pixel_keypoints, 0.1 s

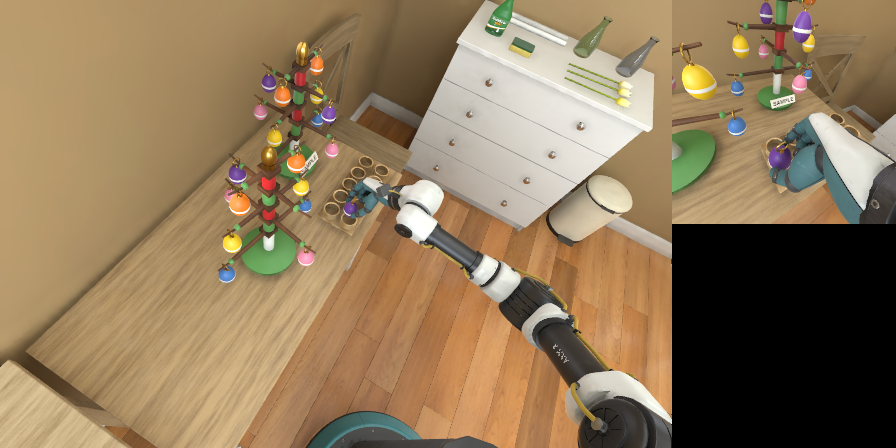R 44 -47 967, -61 51 60, -24 -85 47, 20, tips 15 22 125, 15 70 126, 7 43 69, -10 41 61, -21 40 55. Base. Camera 904, 16 -51 -84

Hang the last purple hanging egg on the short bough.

R542440436511485445509473438t500504499i500495499m500500501r500500500l500499500 B500500500
